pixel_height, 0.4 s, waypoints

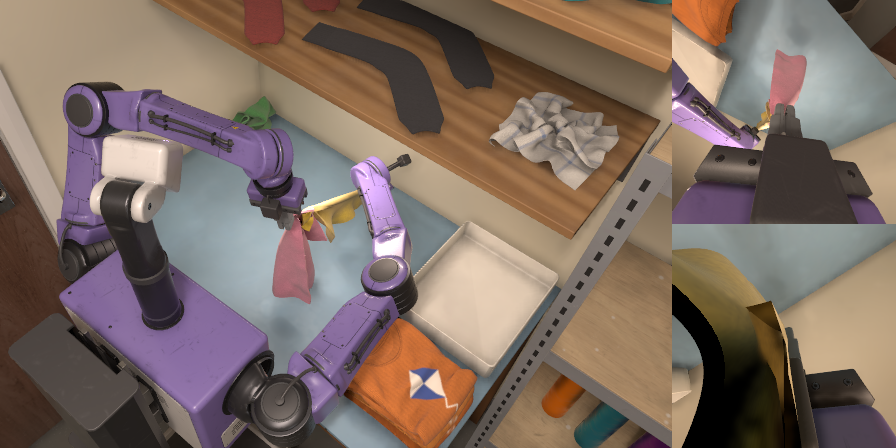R 153 1079 1062, 18 74 65, -66 -40 63, 4. L -62 846 721, 12 98 15, -96 8 27, 3. Base. Camera 1189, 3 76 65, 100 -4 0

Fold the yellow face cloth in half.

R379182098502503497499 L282221352497500501497 B500500500
